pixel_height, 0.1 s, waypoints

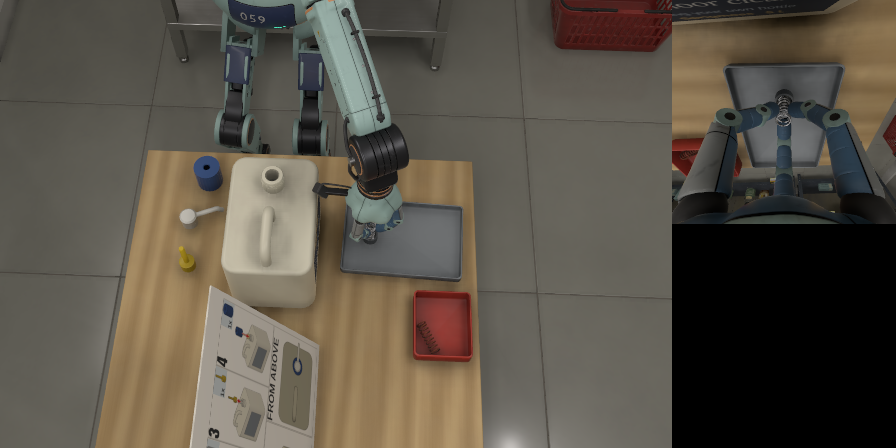R 57 1254 624, -1 100 0, 58 0 81, 13, tips 0 -15 146, 12 7 145, -13 8 146. Camera 1310, 0 89 45, 100 1 0

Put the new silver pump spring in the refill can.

R370225056500500500487t500507497i490495495m509494495
